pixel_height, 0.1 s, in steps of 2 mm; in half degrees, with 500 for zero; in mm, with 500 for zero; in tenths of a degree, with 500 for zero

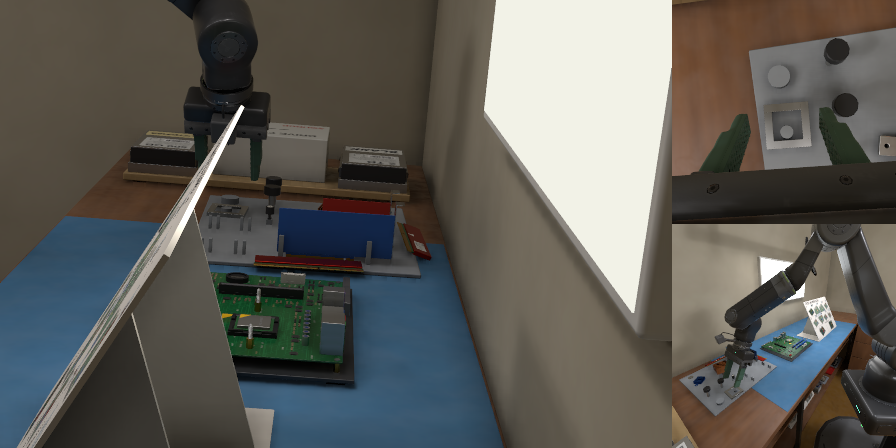R -125 340 1537, 2 89 46, 100 0 -5, 62. Base. Camera 1171, 2 26 97, 100 -7 0

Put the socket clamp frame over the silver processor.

R228177408501500500500 B500500500
